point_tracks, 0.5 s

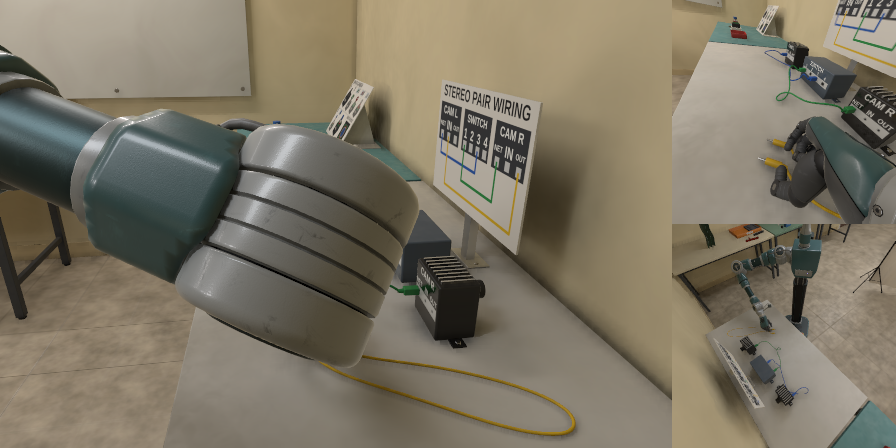R -54 174 745, -38 72 58, 48 -39 79, 13, tips 17 27 106, 18 67 108, 6 43 74, -9 40 66, -22 39 60. Base. Camera 463, 0 -93 -37
0: (328.9, 282.8, 0.675)
1: (295.8, 336.9, 0.732)
2: (306.8, 325.3, 0.758)
3: (0.017, 0.027, 0.106)
4: (0.018, 0.067, 0.108)
5: (0.006, 0.043, 0.074)
6: (-0.009, 0.040, 0.066)
7: (-0.022, 0.039, 0.060)
base: (0.000, 0.000, 0.000)

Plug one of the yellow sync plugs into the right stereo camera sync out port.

0: (320.6, 297.6, 0.691)
1: (288.8, 349.5, 0.748)
2: (299.5, 337.8, 0.774)
4: (0.017, 0.067, 0.108)
7: (-0.021, 0.039, 0.060)
